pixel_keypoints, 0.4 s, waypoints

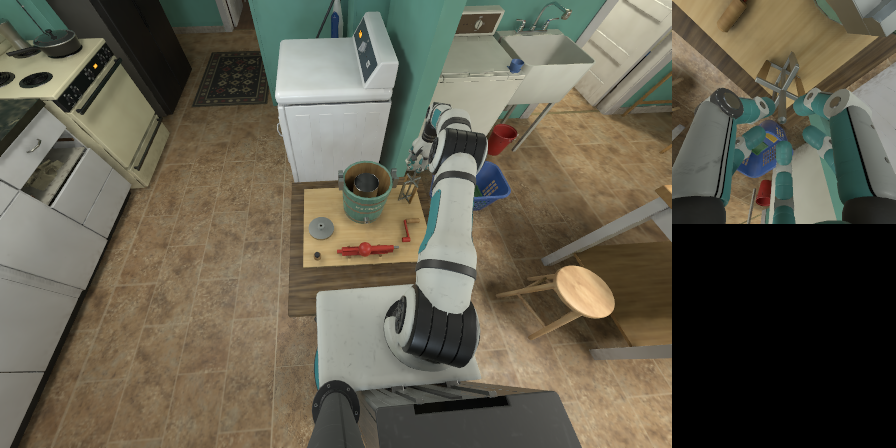R 360 -257 1067, 0 51 86, 5 -86 51, 41, tips 0 -28 147, 27 -9 147, 17 23 147, -17 23 147, -27 -8 147. Base. Camera 1039, 0 -51 -86

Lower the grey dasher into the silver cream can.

R586393540578428541577417532t500508500i491503500m495493500r506492500l508503500 B500500500
